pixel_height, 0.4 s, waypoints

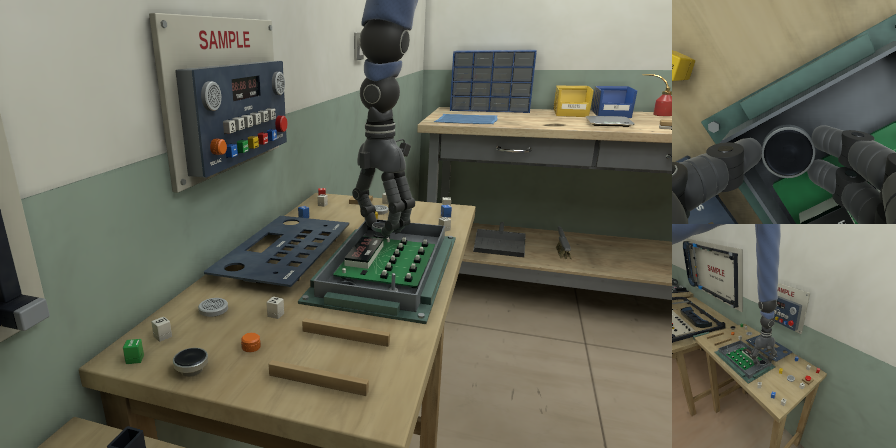R 88 359 1003, 2 100 -1, 62 -2 -78, 39, tips 0 -29 176, 15 32 179, -15 31 178. Base. Camera 404, -1 34 94, 100 2 0

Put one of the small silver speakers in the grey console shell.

R380207074500500500505t500497500i500500500m500502500 B500500500
